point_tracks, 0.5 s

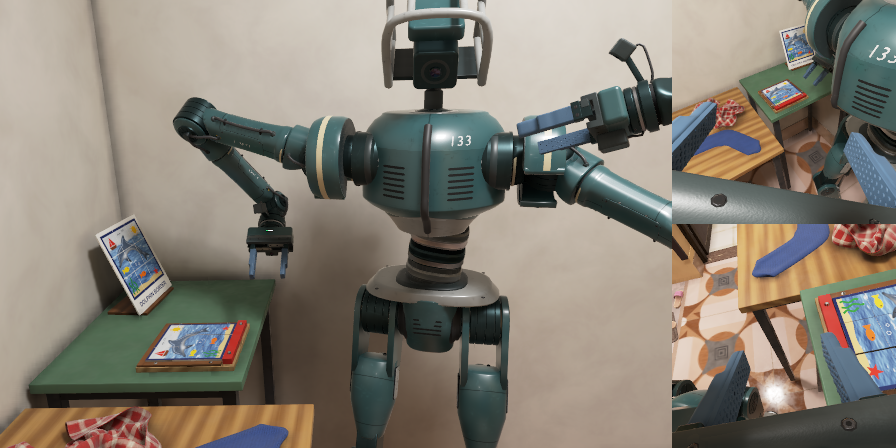R -163 116 1246, 0 80 -61, -100 1 2, 62. L 299 -128 777, -82 20 54, 56 8 82, 110. Base. Camera 1425, -3 -96 -27
0: (270.3, 231.0, 1.319)
1: (283.7, 271.4, 1.246)
2: (249.4, 271.7, 1.247)
10: (626.7, 111.2, 0.712)
11: (546.6, 146.0, 0.830)
12: (524.8, 126.9, 0.724)
base: (0.000, 0.000, 0.000)

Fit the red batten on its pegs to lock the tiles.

done
